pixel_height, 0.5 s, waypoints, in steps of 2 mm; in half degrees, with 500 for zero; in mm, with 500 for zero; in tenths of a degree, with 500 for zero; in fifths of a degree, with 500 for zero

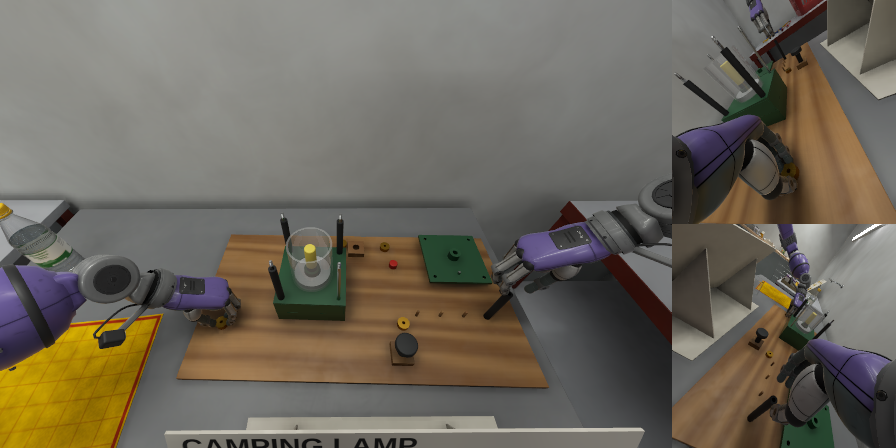R 323 418 239, -6 100 0, -99 -6 8, 32, tips 15 23 124, 24 70 126, 7 70 125, -10 40 66. L -235 532 228, 0 100 0, -94 0 -34, 15, tips 15 -27 125, 24 -59 126, 6 -56 126, -10 -43 56. Base. Head 0 47. Camera 1288, 0 73 68, 100 0 0

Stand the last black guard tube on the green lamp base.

R513288428500500500487t500508500i500491500m500492500r500500500 L221318378500500500485t503480495i498511496m499507497r500500500 B500500500
